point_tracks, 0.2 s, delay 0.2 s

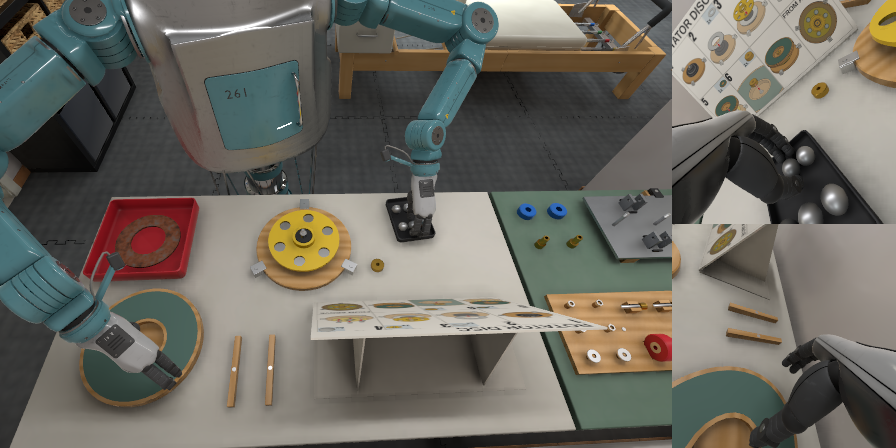R -324 235 609, -12 50 86, 79 57 -23, 89, tips 15 -5 124, 21 99 126, 4 99 125. L 195 -1 866, -3 56 83, -16 -82 55, 28, tips 16 -26 124, 24 -69 125, 7 -69 125. Base. Camera 736, 3 -56 -83
0: (125.4, 341.2, 0.507)
1: (133.1, 335.1, 0.622)
2: (173.7, 375.6, 0.597)
3: (0.015, -0.005, 0.124)
4: (0.021, 0.099, 0.126)
5: (0.004, 0.099, 0.125)
10: (423.9, 192.2, 0.767)
11: (409.4, 214.7, 0.879)
12: (415.0, 230.3, 0.853)
13: (0.016, -0.026, 0.124)
14: (0.024, -0.069, 0.125)
15: (0.007, -0.069, 0.125)
base: (0.000, 0.000, 0.000)

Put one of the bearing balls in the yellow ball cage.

5: (0.004, 0.099, 0.126)
10: (424.0, 192.2, 0.767)
11: (410.0, 215.9, 0.877)
12: (414.6, 228.9, 0.855)
13: (0.015, -0.031, 0.124)
14: (0.024, -0.062, 0.125)
15: (0.007, -0.065, 0.125)
